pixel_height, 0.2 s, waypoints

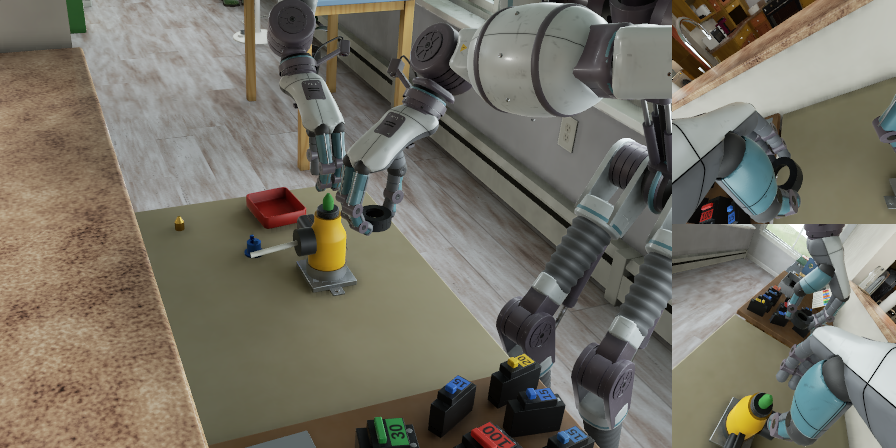R -5 606 1225, 2 100 -5, 32 -5 -95, 45, tips 21 25 153, 34 91 155, 9 91 154. L 73 581 1043, 1 100 0, 74 0 68, 42, tips 21 -24 153, 30 -87 154, 6 -86 155. Base. Camera 813, 2 50 87, 100 -3 0

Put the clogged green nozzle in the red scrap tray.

R322173206500500500501t500500500m500499500 L371212232500500500485t502477495i499515496m500509496 B500500500
